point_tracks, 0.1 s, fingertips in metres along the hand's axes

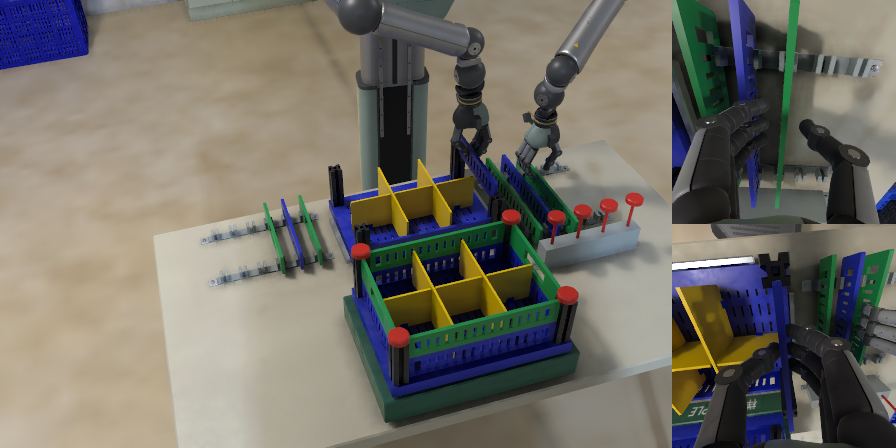R 360 -199 1944, 13 74 65, 96 -26 11, 2, tips 0 -11 145, 23 8 147, 0 9 146, -23 9 146. L 564 -159 2033, 5 76 65, 97 -21 16, 35, tips 0 27 145, 23 -26 147, 0 -25 147, -23 -26 147. Base. Camera 1314, -6 -76 -65
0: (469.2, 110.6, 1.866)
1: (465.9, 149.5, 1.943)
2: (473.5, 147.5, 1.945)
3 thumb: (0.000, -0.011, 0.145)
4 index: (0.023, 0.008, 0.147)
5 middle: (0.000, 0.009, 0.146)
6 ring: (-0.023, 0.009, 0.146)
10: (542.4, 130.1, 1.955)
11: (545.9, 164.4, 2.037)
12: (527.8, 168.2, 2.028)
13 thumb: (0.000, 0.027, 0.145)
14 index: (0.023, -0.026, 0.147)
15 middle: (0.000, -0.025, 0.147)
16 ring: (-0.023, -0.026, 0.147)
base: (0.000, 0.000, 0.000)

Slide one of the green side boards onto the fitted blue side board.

0: (468.8, 119.1, 1.881)
1: (465.8, 157.4, 1.958)
2: (472.8, 155.5, 1.960)
3 thumb: (0.000, 0.017, 0.128)
4 index: (0.023, -0.009, 0.138)
5 middle: (0.000, -0.007, 0.139)
6 ring: (-0.023, -0.008, 0.138)
10: (548.3, 140.9, 1.931)
11: (550.4, 175.3, 2.013)
12: (535.1, 178.6, 2.006)
13 thumb: (0.000, 0.022, 0.145)
14 index: (0.023, -0.021, 0.147)
15 middle: (0.000, -0.020, 0.147)
16 ring: (-0.023, -0.021, 0.147)
